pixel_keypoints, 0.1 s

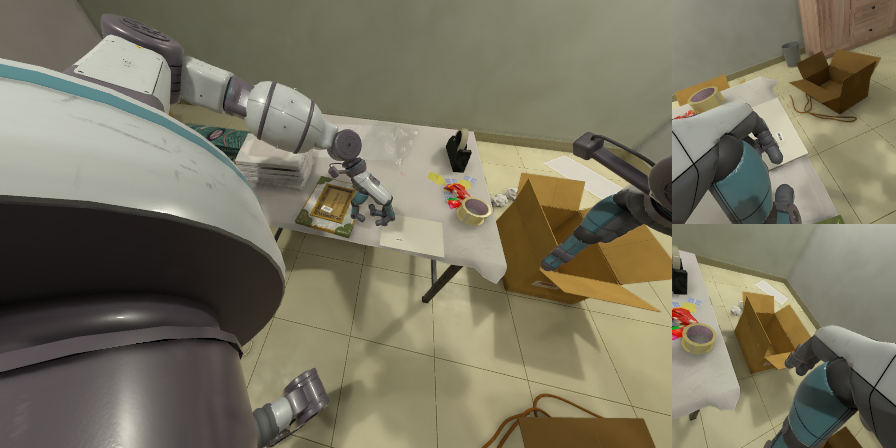R 419 35 388, 0 61 79, 88 -37 29, 119, tips 21 -14 152, 30 130 154, 6 130 155. L 109 -3 722, -8 80 60, -96 -22 16, 17, tips 24 -32 133, 26 -84 135, 9 -54 93. Camera 610, 0 -61 -79

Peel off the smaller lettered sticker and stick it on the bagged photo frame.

R817455500715554500761506501 L557457476540504479555509478t500500500i500500500m500500500
